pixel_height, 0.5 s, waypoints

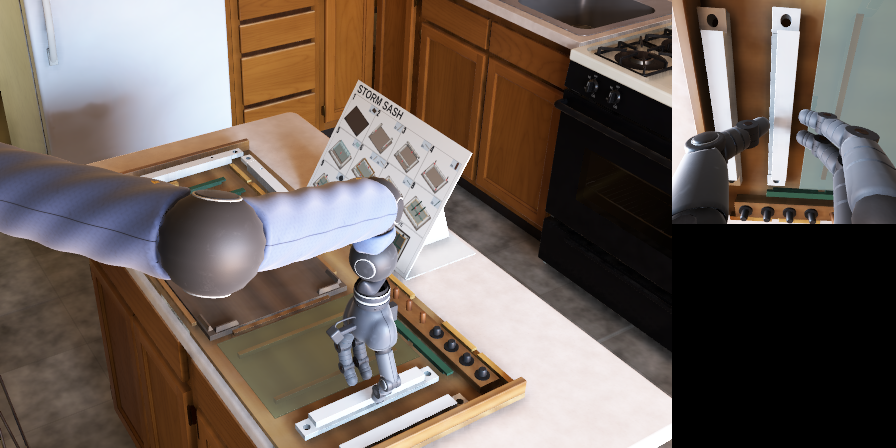R 66 1091 1181, 0 100 -1, -53 1 85, 37, tips 0 -30 176, 15 29 178, -15 29 178. Base. Camera 1150, 0 54 84, 100 -1 0

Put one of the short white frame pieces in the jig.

R367389041500500500501t500500500i500500500m500500500
